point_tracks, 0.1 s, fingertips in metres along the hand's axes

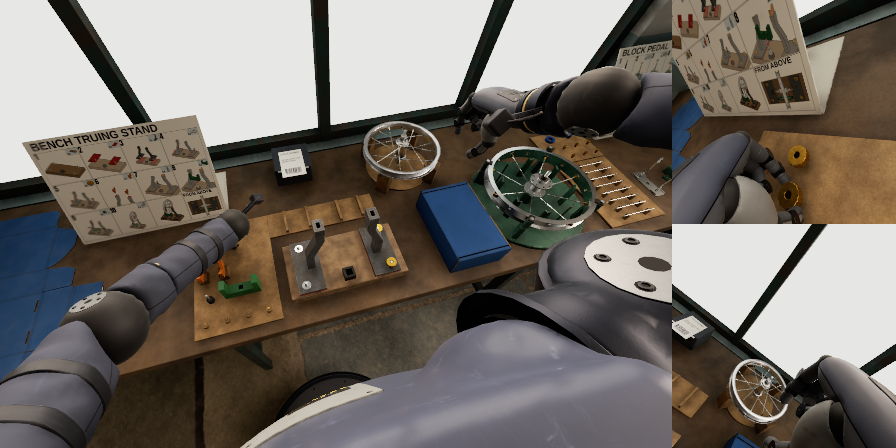R 240 -156 551, -6 36 93, -28 -90 33, 23, tips 15 20 124, 15 73 125, 6 44 74, -10 40 66, -21 39 59. L -311 56 856, 0 55 84, 87 42 -27, 13, tips 15 -26 124, 16 -66 126, 6 -43 74, -10 -40 66, -22 -39 60. Base. Head -27 57. Camera 772, 0 -55 -84
0: (502.3, 87.9, 0.439)
1: (469.7, 148.4, 0.543)
2: (459.6, 129.5, 0.558)
3 thumb: (0.015, 0.020, 0.124)
4 index: (0.015, 0.073, 0.125)
5 middle: (0.006, 0.044, 0.074)
6 ring: (-0.010, 0.040, 0.066)
7 little: (-0.021, 0.039, 0.059)
10: (212.5, 219.2, 0.755)
11: (231.4, 244.9, 0.851)
12: (222.5, 239.8, 0.860)
13 thumb: (0.015, -0.026, 0.124)
14 index: (0.016, -0.066, 0.126)
15 middle: (0.006, -0.043, 0.074)
16 ring: (-0.010, -0.040, 0.066)
17 little: (-0.022, -0.039, 0.060)
base: (0.000, 0.000, 0.000)
head: (-0.470, 0.991)

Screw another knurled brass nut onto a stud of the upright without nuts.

4 index: (0.015, 0.074, 0.125)
10: (212.5, 219.2, 0.755)
11: (229.6, 243.9, 0.853)
12: (224.3, 240.9, 0.859)
13 thumb: (0.015, -0.031, 0.123)
14 index: (0.016, -0.061, 0.124)
17 little: (-0.021, -0.039, 0.059)
head: (-0.468, 0.991)
